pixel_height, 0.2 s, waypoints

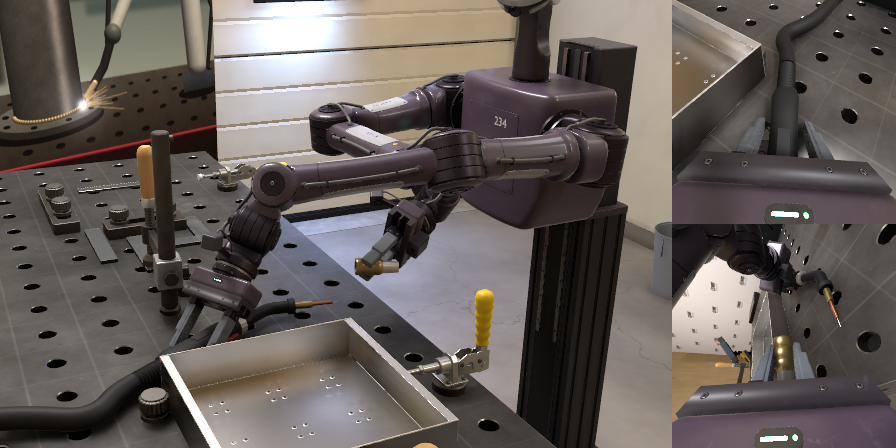R 61 552 1289, -60 31 -74, -10 88 46, 24. L -206 627 1141, -41 70 -59, -82 1 58, 54. Camera 647, 0 35 94, 100 -1 0

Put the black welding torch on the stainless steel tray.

R368265096500500500476 L192348021500500500460
